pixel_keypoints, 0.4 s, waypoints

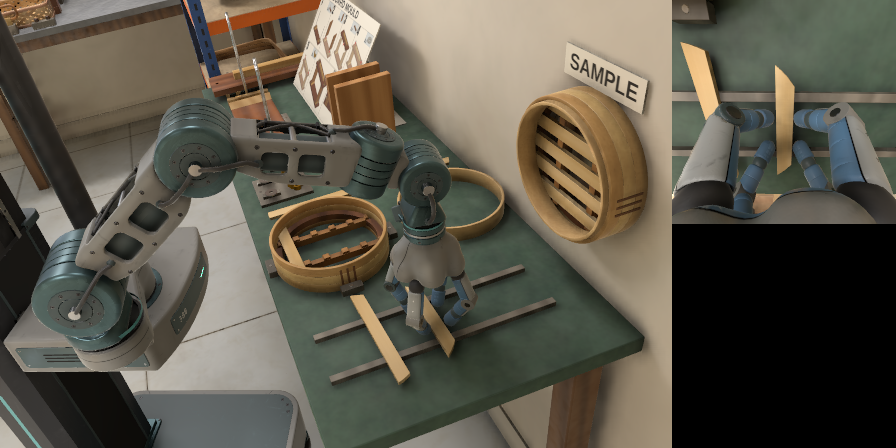R 151 139 941, 15 79 59, 88 16 -44, 42, tips 0 -31 158, 30 0 157, 0 31 157, -31 0 157. Base. Camera 720, -15 -79 -59

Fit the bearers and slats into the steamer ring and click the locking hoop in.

R589544501578624499609635503t500505500i496500500m500495500r505500500 B500500500
